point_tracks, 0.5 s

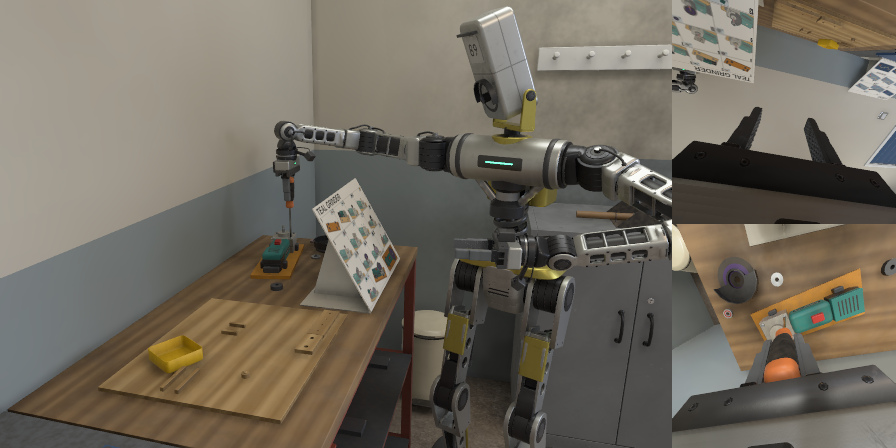R -152 -92 1729, 3 96 27, -24 27 -93, 29. L 270 53 1163, -99 -4 16, -16 27 -95, 60. Base. Camera 584, -1 -96 -27
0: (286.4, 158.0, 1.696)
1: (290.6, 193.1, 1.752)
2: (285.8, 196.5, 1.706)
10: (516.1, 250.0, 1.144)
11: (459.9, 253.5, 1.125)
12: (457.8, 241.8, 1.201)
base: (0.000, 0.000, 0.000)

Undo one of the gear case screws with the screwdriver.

0: (286.3, 155.6, 1.695)
1: (290.7, 192.0, 1.733)
2: (285.6, 192.9, 1.721)
10: (516.0, 249.9, 1.143)
11: (459.8, 253.4, 1.125)
12: (457.7, 241.8, 1.201)
